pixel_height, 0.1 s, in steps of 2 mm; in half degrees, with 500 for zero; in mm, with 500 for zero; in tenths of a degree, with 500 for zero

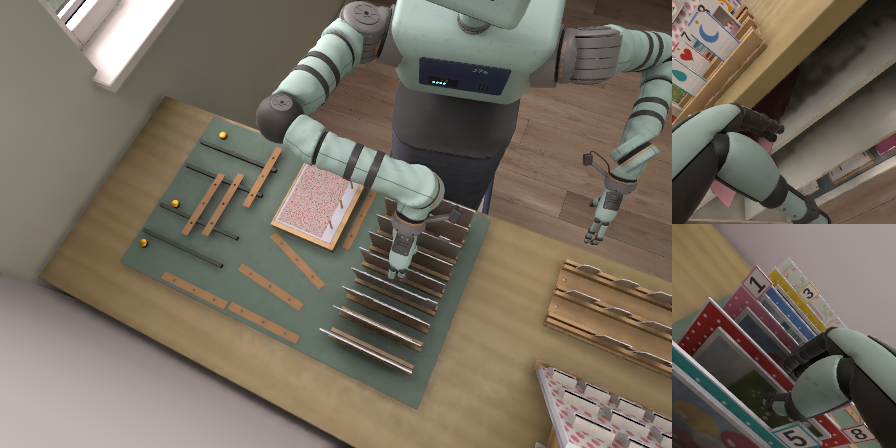R 42 930 274, -1 100 -2, -43 -2 -90, 10, tips 13 28 105, 18 50 106, 3 50 106. L 521 1111 430, 0 100 1, 26 -1 96, 81, tips 13 10 103, 18 -89 104, 3 -90 105. Base. Camera 1832, -10 92 37, 99 10 0

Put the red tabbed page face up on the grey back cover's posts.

R401267451500500500491t500505500i500493500m500494500 L590221360 B500500500
